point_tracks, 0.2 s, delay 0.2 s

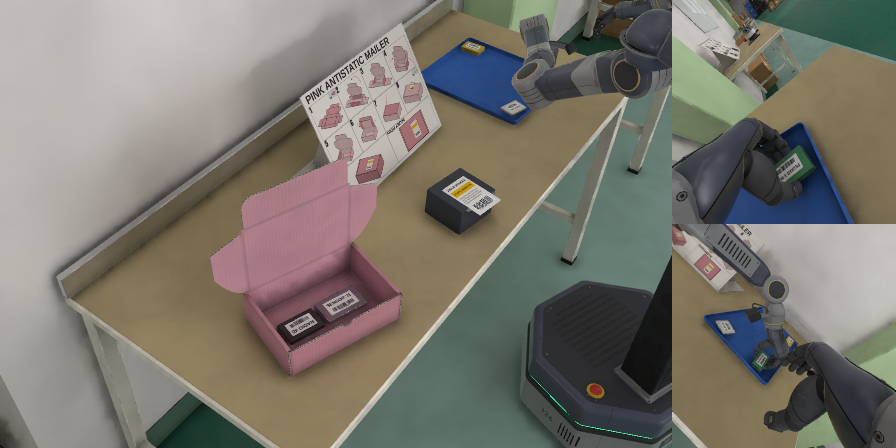R 755 -500 2064, -20 65 74, -90 -42 12, 72, tips 15 3 124, 21 90 125, 4 90 125, -12 91 122, -28 91 108. L 605 -432 2214, 1 70 71, -58 58 -57, 35, tips 15 -11 124, 21 -62 125, 3 -60 125, -13 -58 122, -27 -57 110. Base. Camera 1241, 1 -72 -69
0: (633.6, 1.6, 1.976)
1: (628.1, 46.1, 2.059)
2: (596.2, 33.0, 2.070)
3: (0.015, 0.003, 0.124)
4: (0.021, 0.090, 0.125)
5: (0.004, 0.090, 0.125)
6: (-0.012, 0.091, 0.122)
7: (-0.028, 0.091, 0.108)
10: (550.0, 39.3, 2.128)
11: (537.9, 79.7, 2.198)
12: (545.9, 70.8, 2.229)
13: (0.015, -0.011, 0.124)
14: (0.021, -0.062, 0.125)
15: (0.003, -0.060, 0.125)
16: (-0.013, -0.058, 0.122)
17: (-0.027, -0.057, 0.110)
base: (0.000, 0.000, 0.000)

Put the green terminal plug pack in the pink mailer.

0: (633.5, 1.6, 1.976)
1: (629.4, 46.7, 2.059)
2: (594.7, 32.5, 2.071)
3: (0.015, -0.001, 0.124)
4: (0.021, 0.094, 0.125)
5: (0.004, 0.094, 0.125)
6: (-0.012, 0.095, 0.122)
7: (-0.028, 0.095, 0.106)
10: (552.6, 26.6, 2.097)
11: (541.4, 66.7, 2.171)
12: (547.3, 60.3, 2.194)
13: (0.016, -0.034, 0.121)
14: (0.020, -0.052, 0.122)
15: (0.004, -0.055, 0.123)
16: (-0.013, -0.054, 0.120)
